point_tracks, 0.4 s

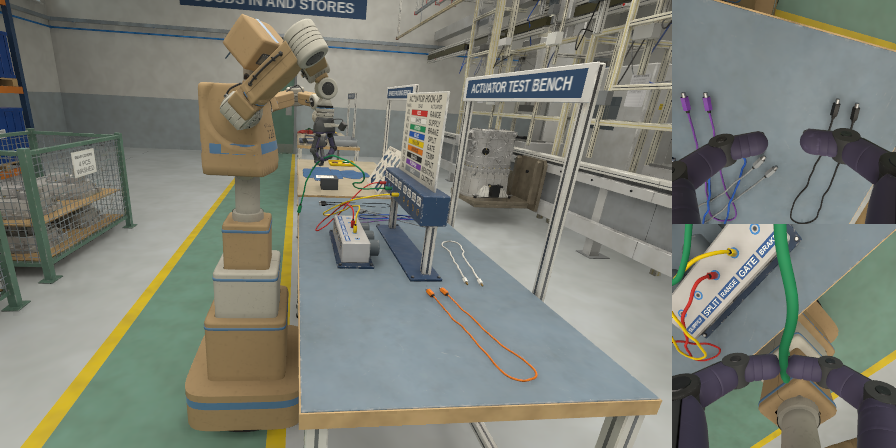R -44 -213 1264, -5 95 32, -64 22 -74, 2, tips 0 -10 130, 0 8 131. L -86 -289 1836, -5 95 31, -38 -31 87, 22, tips 0 19 130, 0 -19 131. Base. Camera 550, 5 -95 -32
0: (323.5, 124.6, 1.225)
1: (324.3, 160.5, 1.272)
2: (319.9, 161.0, 1.256)
3: (0.000, -0.010, 0.130)
4: (0.000, 0.008, 0.131)
10: (318.7, 140.4, 1.799)
11: (316.4, 164.2, 1.855)
12: (319.2, 165.7, 1.818)
13: (0.000, 0.019, 0.130)
14: (0.000, -0.019, 0.131)
base: (0.000, 0.000, 0.000)

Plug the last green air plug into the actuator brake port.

0: (332.0, 125.0, 1.186)
1: (332.3, 162.1, 1.231)
2: (328.4, 162.7, 1.216)
3: (0.000, -0.005, 0.127)
4: (0.000, -0.001, 0.126)
10: (318.8, 140.4, 1.799)
11: (316.4, 164.3, 1.855)
12: (319.2, 165.7, 1.818)
13: (0.000, 0.020, 0.130)
14: (0.000, -0.020, 0.131)
base: (0.000, 0.000, -0.001)
